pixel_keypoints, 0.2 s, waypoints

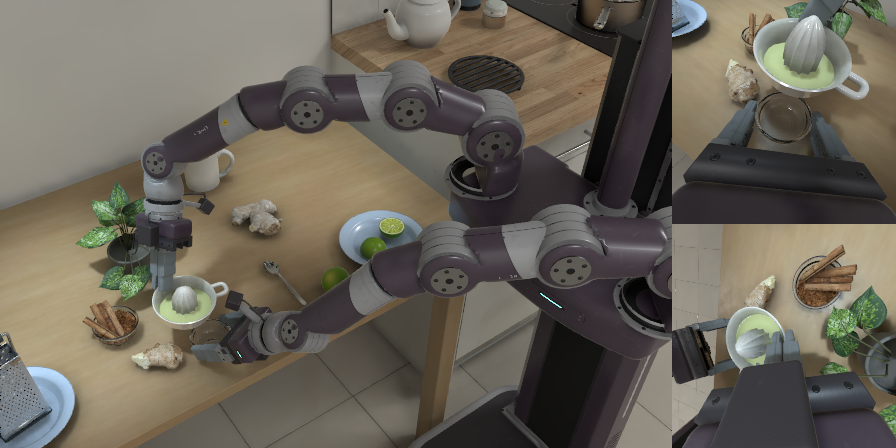R -312 105 1358, -8 96 25, -82 -21 53, 5. L -218 201 1350, -76 13 64, 48 -57 67, 73. Camera 1065, 1 -76 -65

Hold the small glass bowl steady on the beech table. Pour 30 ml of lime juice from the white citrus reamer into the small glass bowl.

R339495486335592492327586488 L424663501392643500363692503
